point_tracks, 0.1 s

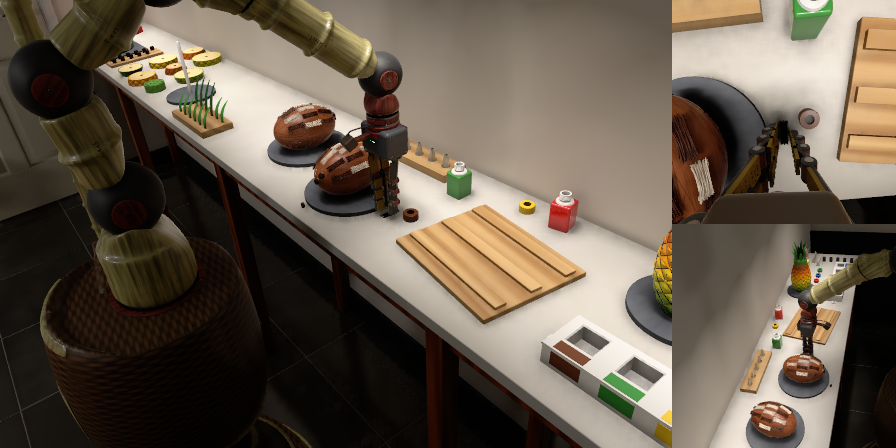R 111 -46 1180, 11 82 56, 53 43 -74, 18. Base. Camera 1510, -11 -83 -55
0: (384.1, 150.3, 1.113)
1: (382.3, 197.7, 1.194)
2: (393.0, 204.9, 1.166)
base: (0.000, 0.000, 0.000)

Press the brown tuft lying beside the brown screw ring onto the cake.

0: (384.3, 152.9, 1.116)
1: (382.5, 200.1, 1.197)
2: (393.1, 207.3, 1.169)
